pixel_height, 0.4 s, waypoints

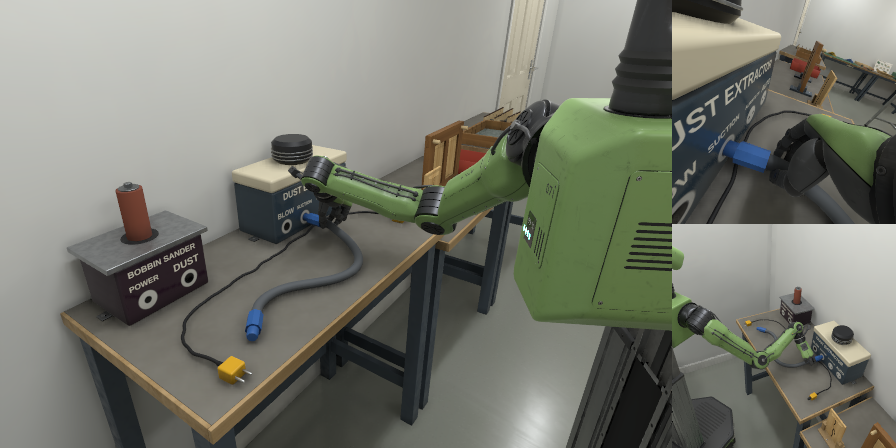R -24 514 1075, -20 97 17, 67 1 74, 17, tips 21 33 123, 28 65 125, 8 66 126, -10 43 55. Base. Camera 556, 0 43 90, 100 1 0

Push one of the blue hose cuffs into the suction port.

R323222042498500502485t503548470i491472488m496472485r500499501 B500500500
